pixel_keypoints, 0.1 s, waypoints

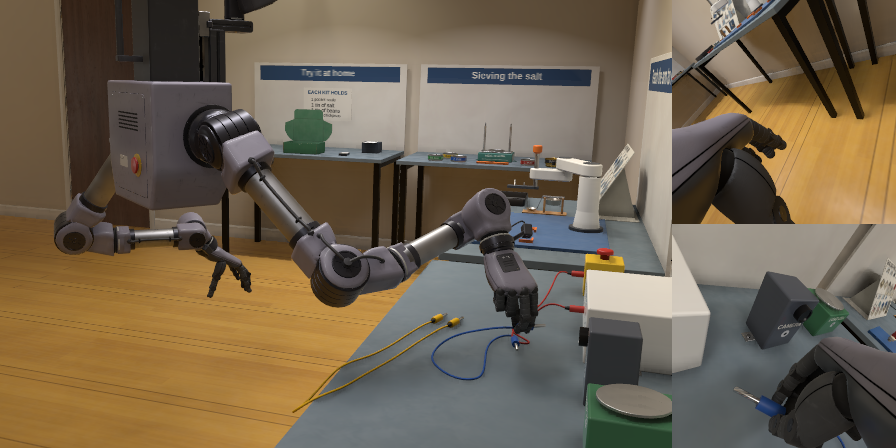R 343 186 1336, 7 96 27, 25 24 -94, 8, tips 14 35 124, 21 59 126, 5 57 125, -12 42 56, -28 39 52. L -309 194 2080, -2 98 20, -84 10 -54, 96, tips 15 12 123, 26 -105 124, 5 -106 125, -16 -106 122, -40 -102 103. Base. Camera 1301, 2 -98 -20

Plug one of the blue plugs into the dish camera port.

R678566438677659438679665442t503521492i499488496m500492496r500501499l500501499 L393538500375602500411593500 B500500500
